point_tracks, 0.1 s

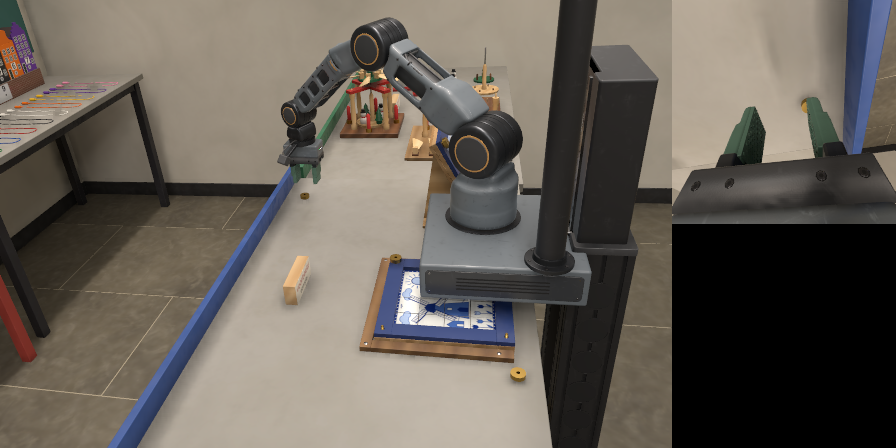R -80 -130 1602, 9 86 50, -96 -7 28, 46. Base. Camera 775, -9 -86 -50
0: (300.9, 135.2, 1.542)
1: (317.3, 176.5, 1.593)
2: (294.6, 175.4, 1.612)
base: (0.000, 0.000, 0.000)

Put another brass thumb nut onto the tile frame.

0: (295.6, 134.5, 1.585)
1: (312.1, 173.6, 1.642)
2: (289.0, 174.7, 1.649)
